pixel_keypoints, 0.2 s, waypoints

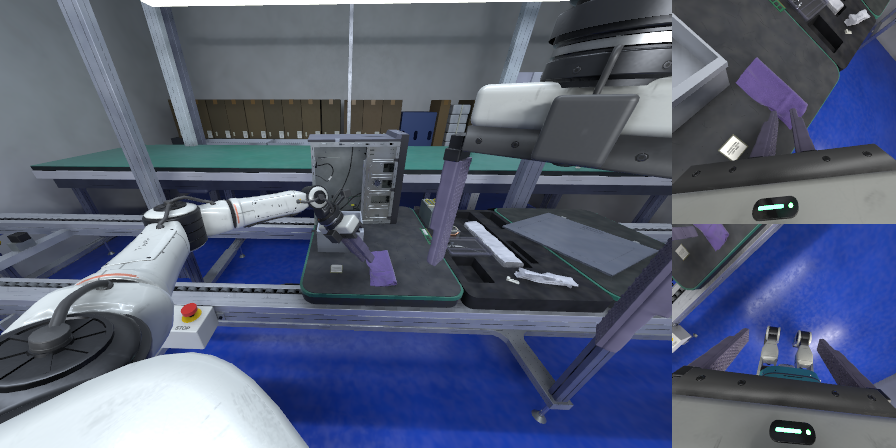R 166 57 218, 0 88 48, 68 35 -64, 128. L 94 104 701, 59 67 45, 63 -4 -77, 23. Camera 503, 0 -88 -48

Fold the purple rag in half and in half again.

R729399500 L515501491536549485528542491
